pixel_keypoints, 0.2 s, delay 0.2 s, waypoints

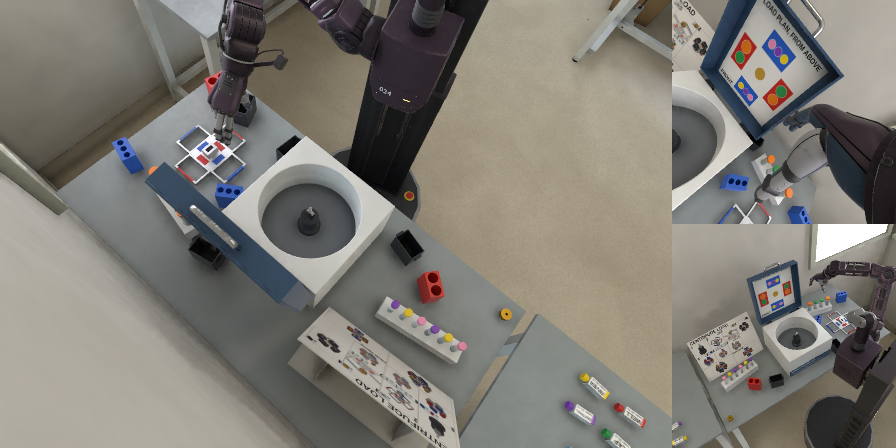R -214 -218 892, -9 38 92, -42 82 -38, 81, tips 13 -11 103, 20 89 104, 5 89 105, -9 34 55, -18 32 50. Base. Camera 1932, 10 -38 -92

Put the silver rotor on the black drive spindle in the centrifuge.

R393290500t500500500i500500500m500500500r500499501l500500500 B514463498
